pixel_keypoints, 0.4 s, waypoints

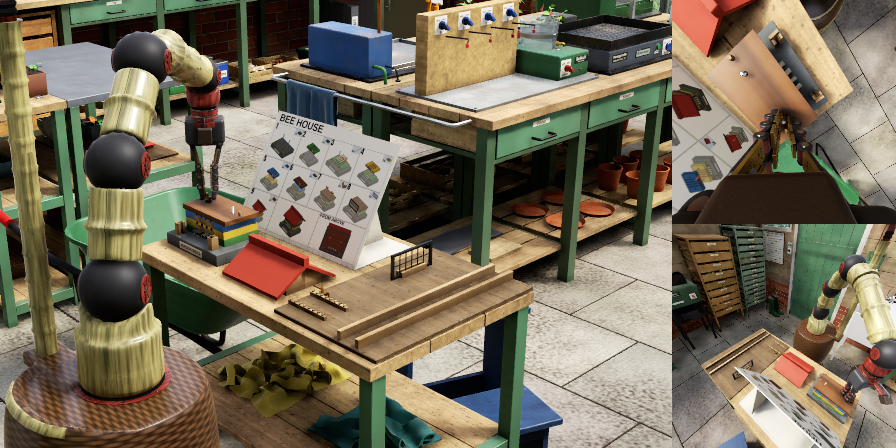R -306 -82 2458, 0 93 36, -99 4 -10, 12. Base. Camera 952, -1 -93 -37

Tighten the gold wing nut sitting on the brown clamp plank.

R370369498384439502359444494 B500500500
